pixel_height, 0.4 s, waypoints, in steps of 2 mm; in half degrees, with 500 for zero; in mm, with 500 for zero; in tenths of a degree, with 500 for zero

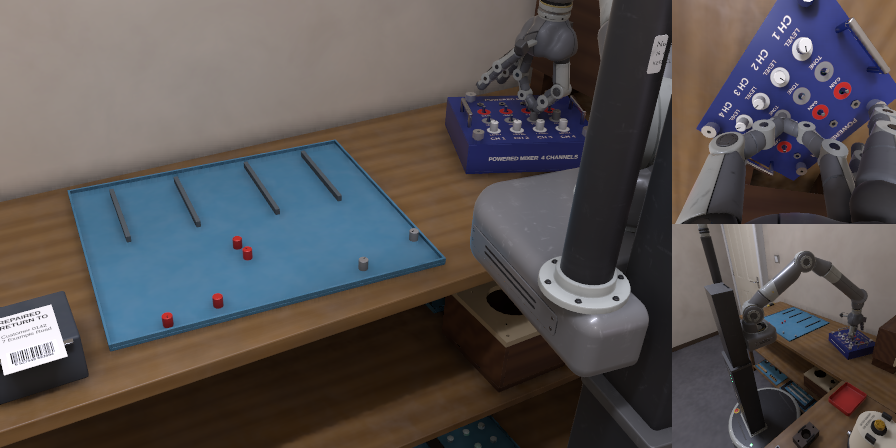R 400 640 1430, -4 100 3, -66 -5 75, 0, tips 0 -11 175, 30 113 166, 0 6 176, -30 111 168. Base. Camera 1549, 0 55 84, 100 0 0

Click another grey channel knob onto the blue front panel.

R521101464500493500525t500486501i500511491m500517502r500513490 B500500500
